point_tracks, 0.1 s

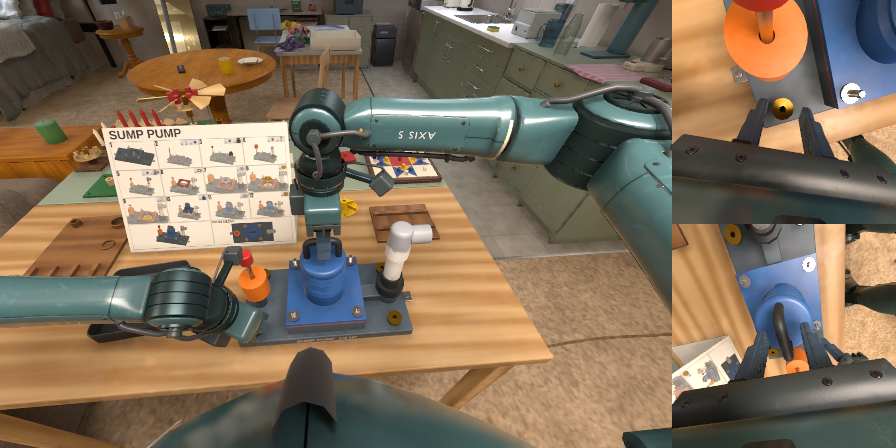R -22 31 465, -1 72 69, 8 69 -72, 40. L -155 183 509, 14 45 88, 92 27 -29, 40. Base. Camera 545, 0 -72 -70
0: (320.3, 183.4, 0.382)
1: (321.5, 228.9, 0.486)
2: (323.1, 255.1, 0.443)
10: (218.1, 310.3, 0.403)
11: (265.1, 327.5, 0.500)
12: (238.3, 315.4, 0.517)
base: (0.000, 0.000, 0.000)

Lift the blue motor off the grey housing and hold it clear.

0: (320.3, 183.3, 0.381)
1: (321.5, 228.9, 0.486)
2: (323.1, 255.1, 0.443)
10: (218.2, 310.3, 0.403)
11: (265.1, 327.5, 0.500)
12: (238.4, 315.4, 0.517)
